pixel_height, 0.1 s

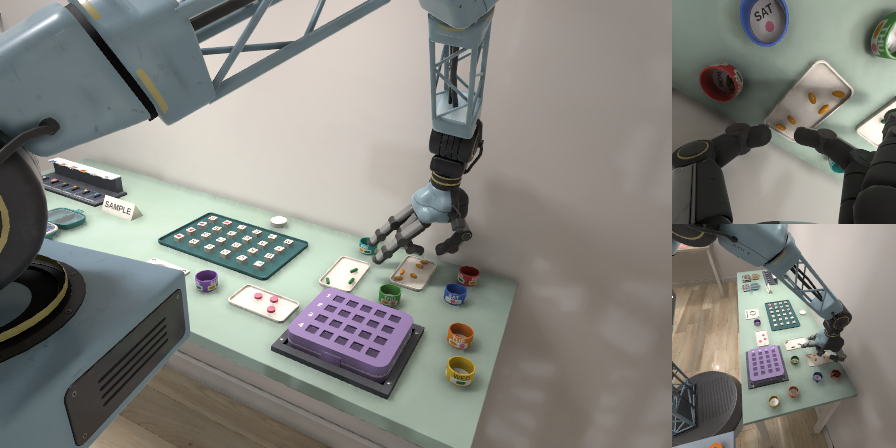R 238 501 900, -1 99 14, -99 1 -15, 26, tips 0 -27 158, 30 123 158, 0 22 160, -30 123 158. Camera 552, 3 44 90, 100 -6 0

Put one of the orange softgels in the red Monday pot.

R421254040503492501501t500500500i500501499m500501500r500501499
